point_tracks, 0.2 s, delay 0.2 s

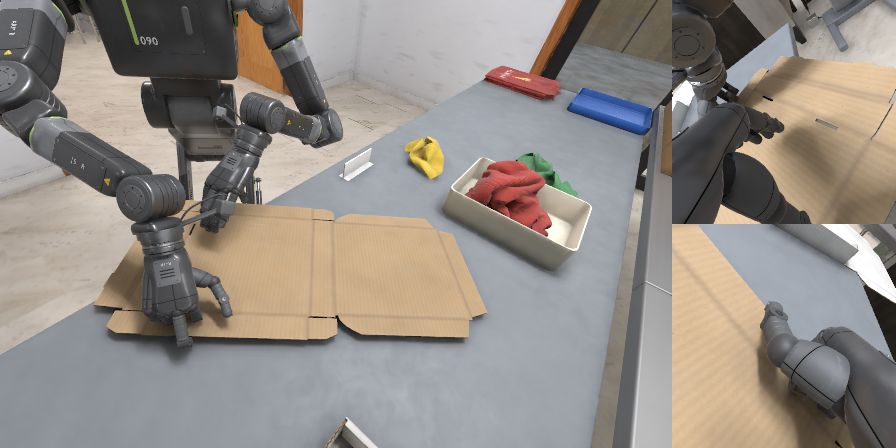R -251 165 550, -10 71 70, 35 68 -64, 0, tips 74 86 69, 21 42 63, 5 84 111, -10 37 59, -24 37 54. L -241 -30 677, -16 78 61, 46 -49 74, 96, tips 15 12 123, 21 -104 125, 4 -106 125, -13 -107 122, -28 -103 103. Base. Camera 526, 11 -71 -69
0: (176.2, 276.1, 0.467)
1: (193.0, 311.2, 0.557)
2: (193.7, 321.1, 0.544)
3: (0.074, 0.086, 0.069)
4: (0.021, 0.042, 0.063)
5: (0.005, 0.084, 0.111)
6: (-0.010, 0.037, 0.059)
7: (-0.024, 0.037, 0.054)
10: (221.4, 159.9, 0.604)
11: (242.8, 198.1, 0.720)
12: (204.3, 222.3, 0.634)
13: (0.015, 0.012, 0.123)
14: (0.021, -0.104, 0.125)
15: (0.004, -0.106, 0.125)
16: (-0.013, -0.107, 0.122)
17: (-0.028, -0.103, 0.103)
base: (0.000, 0.000, 0.000)

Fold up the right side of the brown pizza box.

0: (176.3, 275.9, 0.467)
1: (193.2, 311.1, 0.557)
2: (193.8, 321.0, 0.544)
10: (263.9, 176.2, 0.589)
11: (283.7, 209.0, 0.708)
12: (245.8, 236.7, 0.633)
13: (0.015, 0.012, 0.124)
14: (0.021, -0.106, 0.125)
15: (0.004, -0.107, 0.126)
16: (-0.013, -0.106, 0.122)
17: (-0.029, -0.105, 0.102)
